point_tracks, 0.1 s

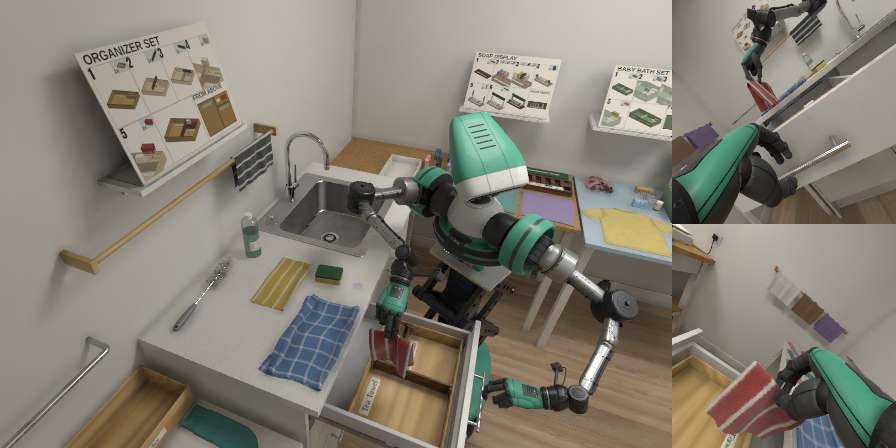R 156 305 1098, -15 94 29, -34 23 -91, 0, tips 17 41 123, 24 57 125, 6 56 125, -10 43 56, -22 42 51. L 462 515 1163, -55 58 60, 80 58 18, 25, tips 15 -27 124, 24 -67 125, 6 -67 125, -10 -40 66, -21 -39 60. Base. Camera 1164, 1 -81 -59
0: (399.2, 293.9, 1.063)
1: (391.6, 330.4, 1.107)
2: (390.0, 333.9, 1.089)
3: (0.017, 0.041, 0.123)
4: (0.024, 0.057, 0.125)
5: (0.006, 0.056, 0.125)
6: (-0.010, 0.043, 0.056)
7: (-0.022, 0.042, 0.051)
10: (525.0, 383.1, 1.091)
11: (496.4, 400.5, 1.167)
12: (485.3, 392.8, 1.159)
13: (0.015, -0.027, 0.124)
14: (0.024, -0.067, 0.125)
15: (0.006, -0.067, 0.125)
16: (-0.010, -0.040, 0.066)
17: (-0.021, -0.039, 0.060)
base: (0.000, 0.000, 0.000)

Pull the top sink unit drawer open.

0: (409.3, 304.7, 1.060)
1: (400.4, 342.5, 1.097)
2: (399.0, 345.7, 1.078)
3: (0.016, 0.054, 0.118)
4: (0.022, 0.050, 0.123)
5: (0.006, 0.049, 0.121)
6: (-0.010, 0.042, 0.056)
7: (-0.021, 0.042, 0.051)
10: (526.2, 383.1, 1.086)
11: (497.5, 400.7, 1.162)
12: (486.3, 393.1, 1.154)
13: (0.015, -0.026, 0.124)
17: (-0.021, -0.039, 0.059)
